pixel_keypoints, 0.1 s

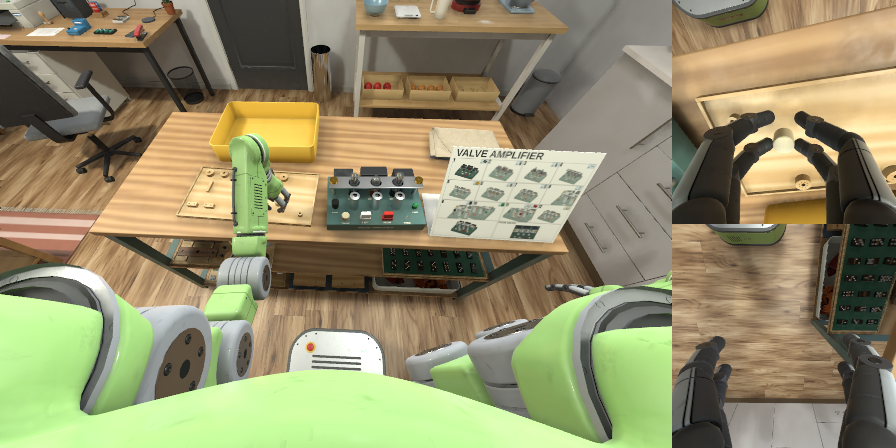R 601 236 571, 0 52 86, 1 -86 52, 126, tips 18 -74 147, 18 74 147, -18 74 147, -18 -74 147. L -210 -69 783, 2 44 90, -97 -22 13, 21, tips 18 19 147, 18 -18 146, -18 -20 148, -18 20 148. Base. Camera 1479, 0 -52 -86

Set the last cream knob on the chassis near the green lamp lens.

R784622500i500500500m500500500r500500500 L429431470432461475446466473t500500500i500500500m500504498r500496498 B500500500
